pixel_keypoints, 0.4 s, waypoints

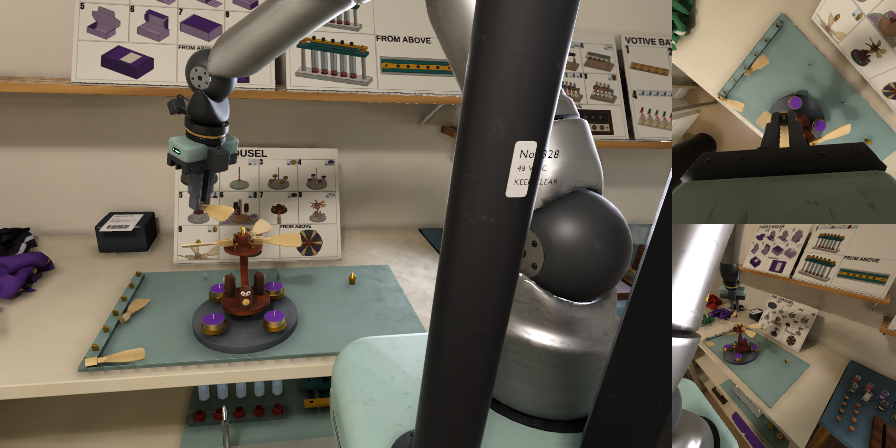R -244 -41 761, -23 85 48, 56 -28 78, 11. Camera 1295, 4 -93 -36

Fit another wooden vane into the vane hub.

R414395460401493471413488463
